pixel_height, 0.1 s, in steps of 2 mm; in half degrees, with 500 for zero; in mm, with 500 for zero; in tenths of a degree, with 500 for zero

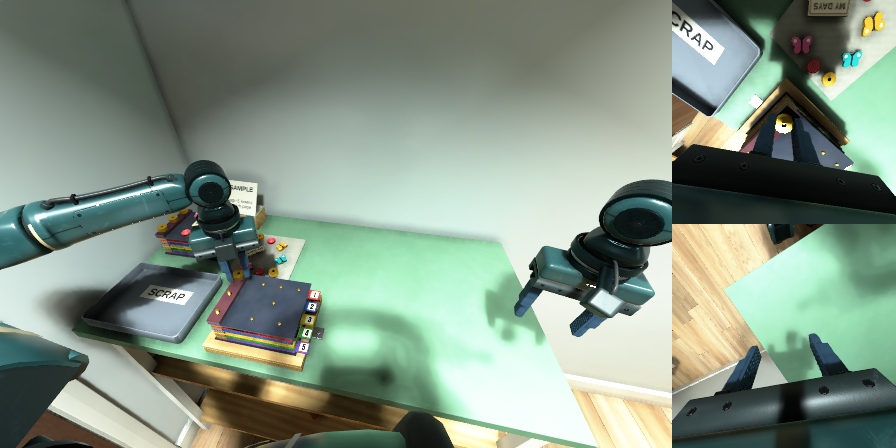R 345 371 233, 0 100 1, -90 0 44, 68. L -206 405 359, 0 100 -1, 94 0 33, 22. Base. Camera 1309, 0 61 79, 100 0 0

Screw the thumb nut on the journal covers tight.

R548316469 L237271452500537500489 B500500500
